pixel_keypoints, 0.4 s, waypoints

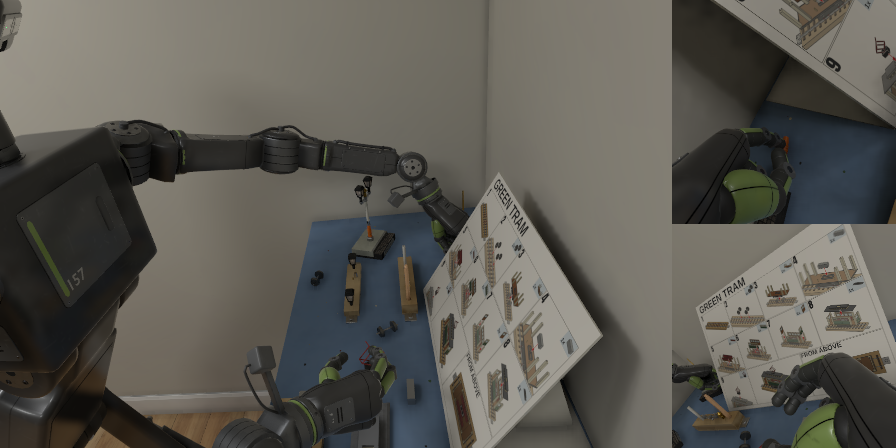R 33 199 669, 14 -17 97, 99 -8 -15, 30, tips 15 24 124, 24 69 125, 6 69 126, -10 40 66, -21 39 59. L 258 69 1052, 8 82 56, -80 -28 53, 0, tips 33 -78 95, 29 -112 121, 5 -40 64, -10 -37 59, -22 -37 55. Base. Camera 635, -14 -86 -49

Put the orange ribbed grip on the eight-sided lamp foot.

R512767499503700500540698499t500500500i500500500m500500500r500500500l500500500 L610474503603537502611541503t500500500i500502501m500500501r500500501l500500500 B500501500
